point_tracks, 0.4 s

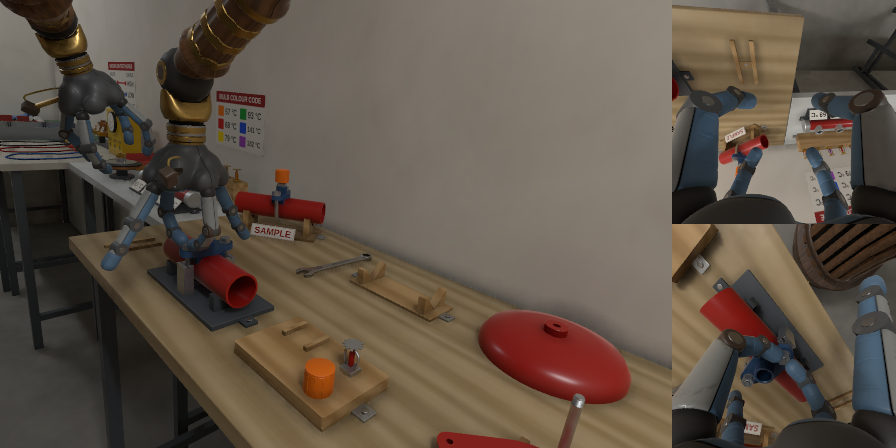R -257 40 705, -9 95 28, -78 -25 58, 11, tips 0 -15 162, 130 0 171, 1 16 163, -123 0 175. L -494 -164 917, 9 77 63, -100 9 3, 110, tips 0 65 179, 64 0 179, 0 -65 179, -65 0 178. Base. Camera 1238, 9 -95 -29
0: (186.3, 178.1, 0.671)
1: (192.2, 248.6, 0.697)
2: (182.2, 243.7, 0.714)
3: (0.000, -0.015, 0.162)
4: (0.130, 0.000, 0.171)
5: (0.001, 0.016, 0.163)
6: (-0.123, 0.000, 0.175)
10: (91.6, 99.3, 0.841)
11: (88.4, 153.3, 0.919)
12: (144.6, 147.7, 0.915)
13: (0.000, 0.065, 0.179)
14: (0.064, 0.000, 0.179)
15: (0.000, -0.065, 0.179)
16: (-0.065, 0.000, 0.178)
base: (0.000, 0.000, 0.000)

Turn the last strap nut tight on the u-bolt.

0: (186.0, 178.6, 0.671)
1: (189.8, 248.3, 0.699)
2: (183.7, 245.0, 0.711)
3: (0.000, -0.005, 0.155)
5: (0.000, 0.001, 0.151)
6: (-0.126, 0.000, 0.173)
10: (91.6, 99.4, 0.841)
11: (88.3, 153.3, 0.919)
12: (144.7, 147.7, 0.915)
13: (0.000, 0.064, 0.179)
14: (0.065, 0.000, 0.179)
16: (-0.065, 0.000, 0.179)
